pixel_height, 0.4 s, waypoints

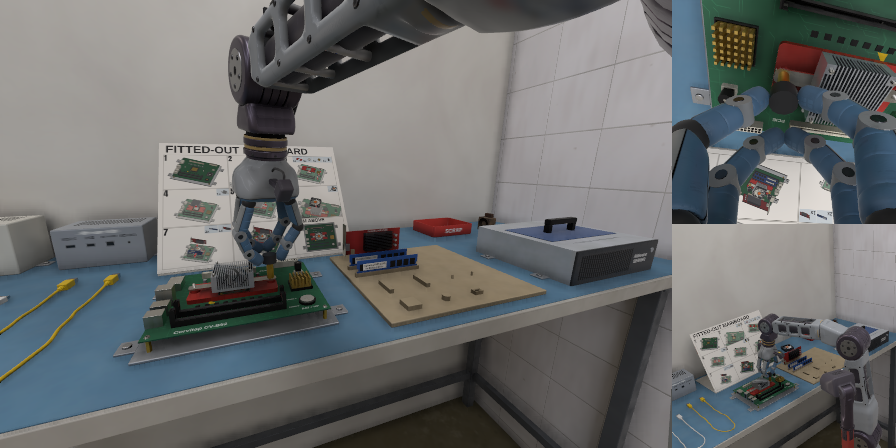R -115 133 415, -10 98 18, -85 1 -52, 20, tips 19 -18 147, 18 18 147, -18 7 147, -18 -7 147. Base. Head -19 12. Camera 214, 0 21 98, 100 0 0

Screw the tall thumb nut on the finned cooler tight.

R274247081500610501480t500537477i500451465m500457462r500544462 B500500500 E500500
